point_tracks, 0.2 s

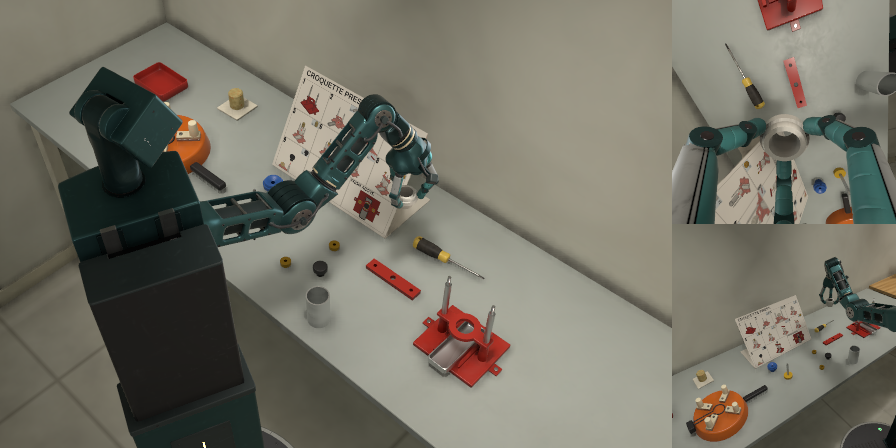R 159 -70 1790, 2 68 73, -100 0 3, 48, tips 0 -31 152, 28 16 152, -29 17 152. Base. Camera 1537, -1 -68 -73
0: (408.0, 152.7, 1.702)
1: (420.5, 192.3, 1.789)
2: (390.3, 192.3, 1.791)
3: (0.000, -0.031, 0.152)
4: (0.028, 0.016, 0.152)
5: (-0.029, 0.017, 0.152)
base: (0.000, 0.000, 0.000)

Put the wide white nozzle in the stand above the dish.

0: (408.0, 152.8, 1.702)
1: (417.3, 192.4, 1.789)
2: (393.5, 192.3, 1.790)
3: (0.000, -0.015, 0.146)
4: (0.008, 0.005, 0.144)
5: (-0.010, 0.006, 0.144)
base: (-0.016, 0.000, -0.010)
